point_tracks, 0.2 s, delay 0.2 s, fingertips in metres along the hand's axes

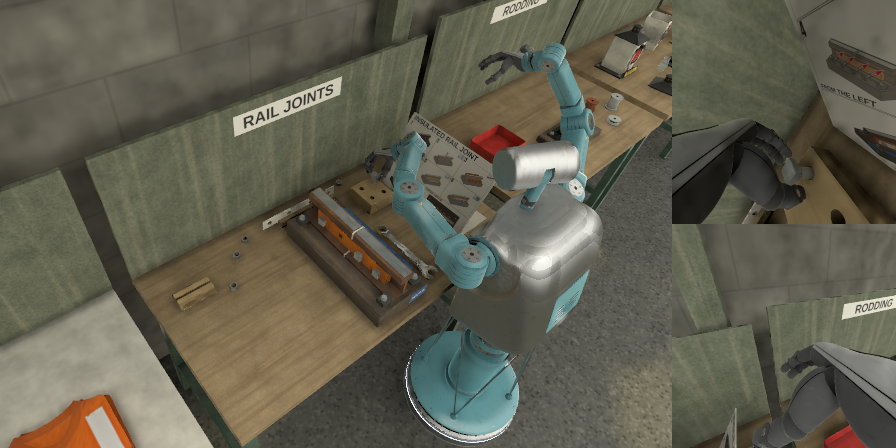R 519 -521 1682, -76 44 48, 0 -74 67, 83, tips 15 -2 124, 24 96 125, 6 96 125. L 150 -193 1862, -34 78 53, 63 60 -48, 42, tips 15 -18 125, 23 -75 125, 6 -76 125. Base. Camera 1329, 8 -67 -74
0: (517.8, 51.2, 1.624)
1: (488.3, 80.3, 1.647)
2: (482.1, 64.5, 1.716)
3 thumb: (0.015, -0.002, 0.124)
4 index: (0.024, 0.096, 0.125)
5 middle: (0.006, 0.096, 0.125)
10: (386.7, 145.6, 1.799)
11: (379.8, 177.2, 1.847)
12: (368.9, 168.2, 1.877)
13 thumb: (0.015, -0.018, 0.125)
14 index: (0.023, -0.075, 0.125)
15 middle: (0.006, -0.076, 0.125)
base: (0.000, 0.000, 0.000)

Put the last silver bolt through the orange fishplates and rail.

10: (386.7, 145.5, 1.799)
11: (378.4, 175.9, 1.851)
12: (370.3, 169.3, 1.873)
13 thumb: (0.015, -0.028, 0.125)
14 index: (0.023, -0.066, 0.125)
15 middle: (0.006, -0.068, 0.125)
